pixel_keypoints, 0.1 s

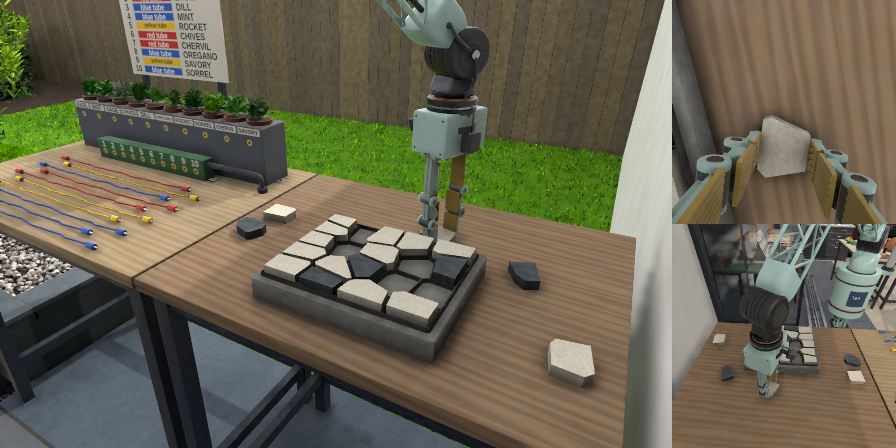R 216 3 961, 2 90 44, 78 -29 55, 54. Camera 472, -2 -90 -44

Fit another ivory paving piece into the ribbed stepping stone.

R608410492593499495612486491
